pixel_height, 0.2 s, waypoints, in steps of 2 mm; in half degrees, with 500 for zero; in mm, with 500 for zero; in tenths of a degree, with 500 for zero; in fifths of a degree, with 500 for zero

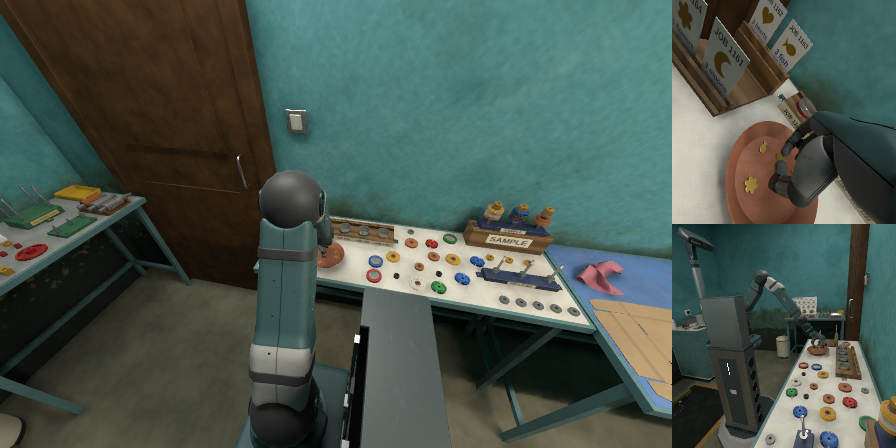R -46 675 643, 6 100 0, 2 0 100, 3, tips 18 33 106, 19 59 109, 7 44 65. Base. Head -79 39. Camera 1497, 0 63 77, 100 0 0

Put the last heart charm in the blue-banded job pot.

R326243427500504502497t500501499i501496498m500500500 B500500500 E500500
